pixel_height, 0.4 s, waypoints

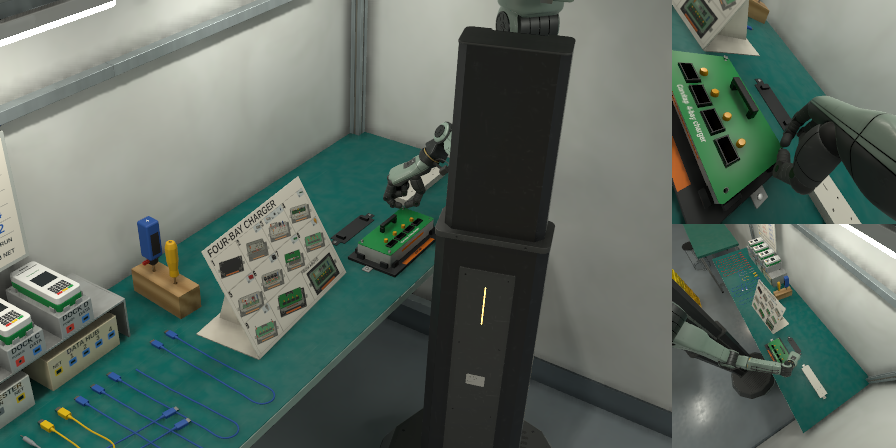R 202 1372 2289, 0 100 0, -100 0 9, 0, tips 22 42 129, 26 66 131, 8 54 76, -14 51 68. Base. Camera 1428, 0 53 85, 100 0 0

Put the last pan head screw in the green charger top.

R405197072500516500514t500492500i498512499m500499511r500498511 B500500500
